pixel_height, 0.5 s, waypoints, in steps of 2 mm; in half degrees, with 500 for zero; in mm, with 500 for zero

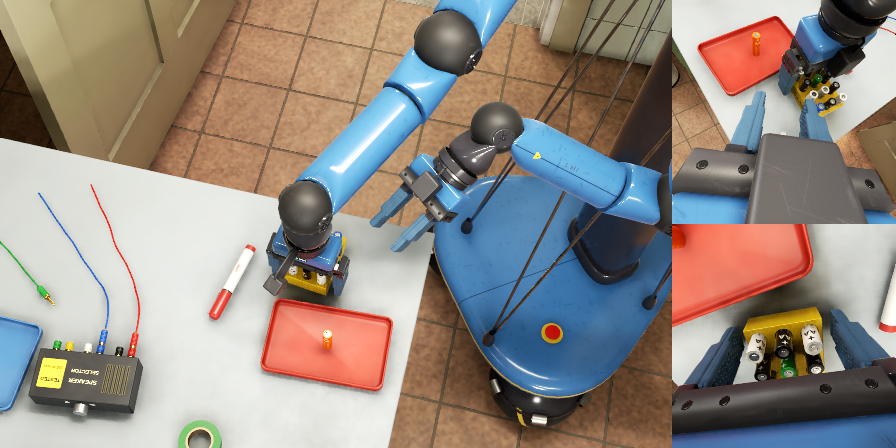R -31 1375 631, 0 100 0, -94 0 35, 94. L 93 1273 655, -67 59 -46, -59 -5 80, 40. Camera 2246, 1 89 47, 100 -1 0

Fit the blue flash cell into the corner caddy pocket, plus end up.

R308246467490500509500 L398238490508501493500
